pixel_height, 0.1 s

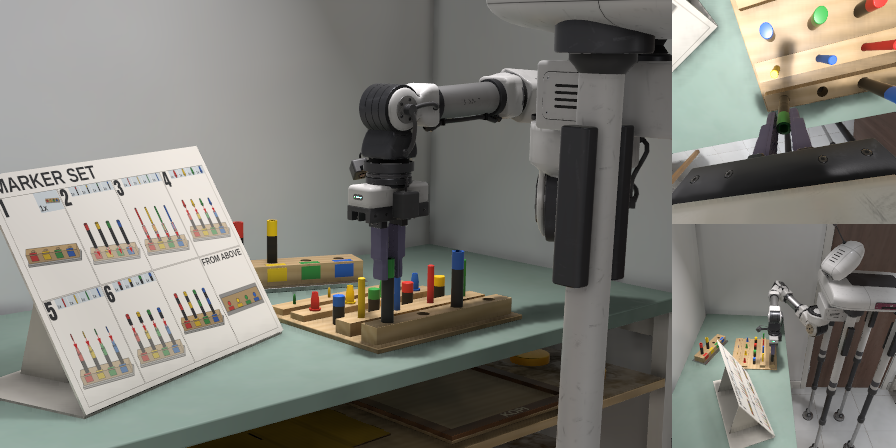R 74 322 1508, 0 100 -1, 76 0 65, 17. Base. Camera 429, 0 17 99, 100 -1 0

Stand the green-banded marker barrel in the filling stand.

R388244142500500500483 B500500500
